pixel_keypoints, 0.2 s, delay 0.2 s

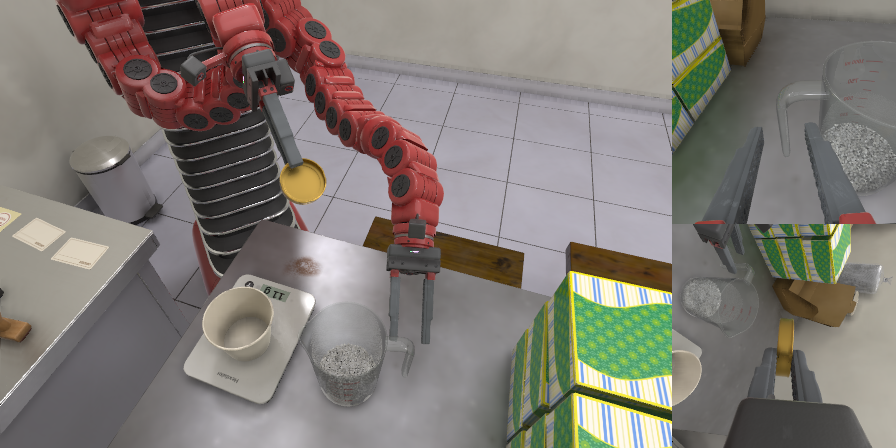R -57 -83 532, 38 92 -12, 20 -21 -96, 13. L 114 172 632, -9 97 -22, -100 -8 5, 38. Camera 695, -4 -67 -74

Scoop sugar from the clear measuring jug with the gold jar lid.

R424285500455408489457400512 L574589488554704486591708487
